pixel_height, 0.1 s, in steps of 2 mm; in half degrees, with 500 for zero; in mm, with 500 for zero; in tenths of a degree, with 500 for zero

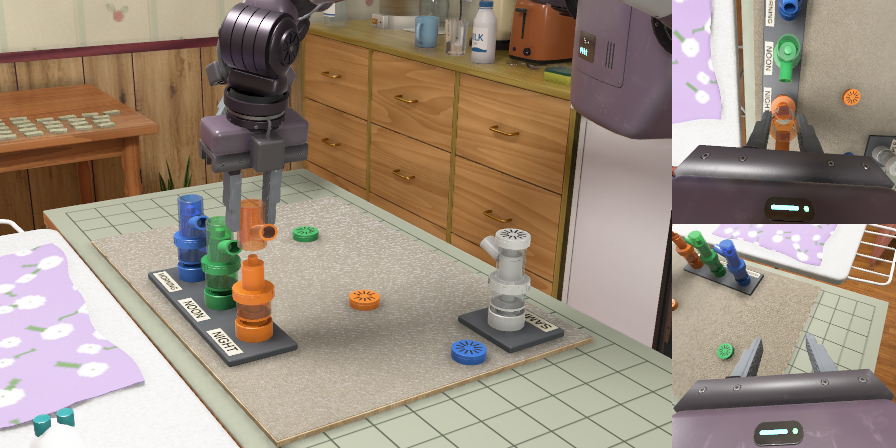R -161 347 1412, -36 71 -61, -86 0 51, 58. L -96 342 948, -8 98 15, 88 0 48, 33. Base. Camera 1371, 0 35 94, 100 -1 0

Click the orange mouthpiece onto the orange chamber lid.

R235122512 L251218513501500503490 B500500500
